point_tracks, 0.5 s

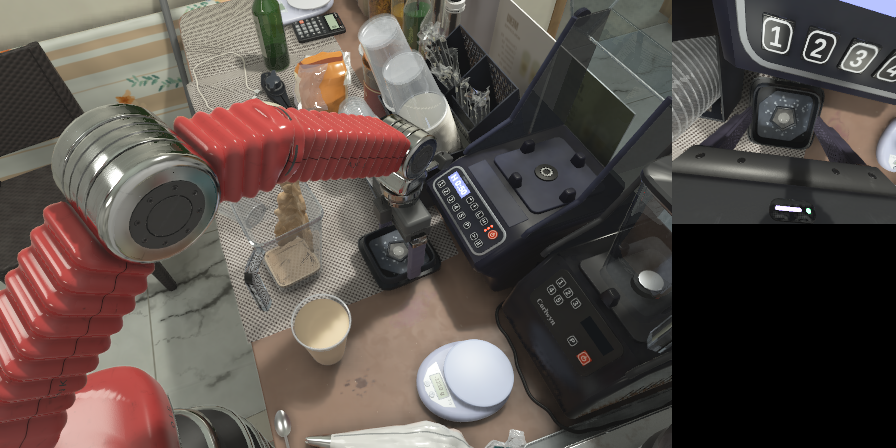R 123 47 920, 9 59 81, 38 73 -57, 109. Camera 1545, -8 -58 -81
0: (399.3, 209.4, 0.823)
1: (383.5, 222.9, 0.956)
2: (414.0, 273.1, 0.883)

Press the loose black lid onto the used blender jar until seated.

0: (386.3, 183.1, 0.755)
1: (372.5, 203.5, 0.886)
2: (401.9, 251.9, 0.818)
